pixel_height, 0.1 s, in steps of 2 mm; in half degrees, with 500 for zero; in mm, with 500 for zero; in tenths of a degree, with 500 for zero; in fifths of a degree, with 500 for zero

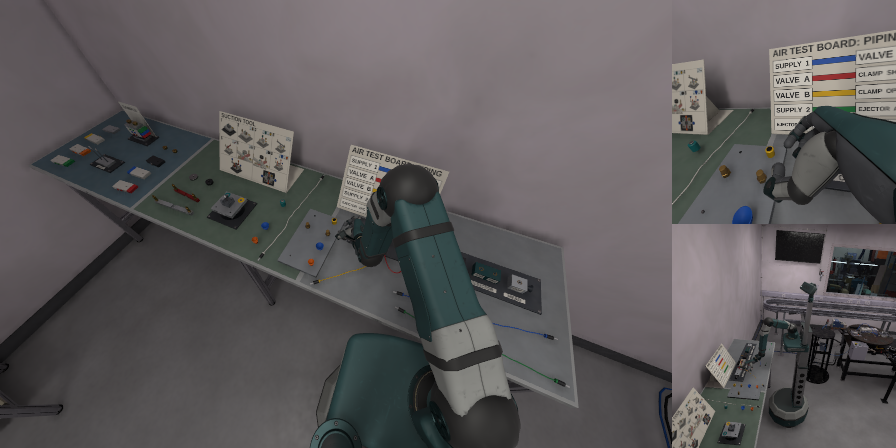R 19 797 538, -65 66 37, 51 3 86, 15, tips 17 25 106, 17 68 108, 7 43 74. Base. Head 18 55. Camera 1810, 0 82 58, 100 0 0

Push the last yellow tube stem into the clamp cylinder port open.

R340230501500500500499t500500500i500500500m500500500 B500500500
